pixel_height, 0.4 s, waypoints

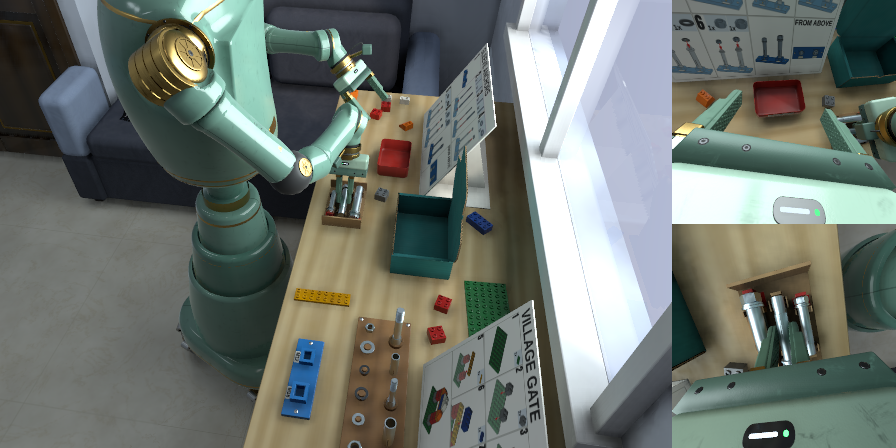R 23 945 1029, -6 95 -30, -99 -1 16, 16. L 108 804 1249, 64 70 -33, -46 0 -89, 110. Base. Camera 980, 0 71 70, 100 0 0

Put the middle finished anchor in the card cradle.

R343200026487500502485 L373105176 B500500500
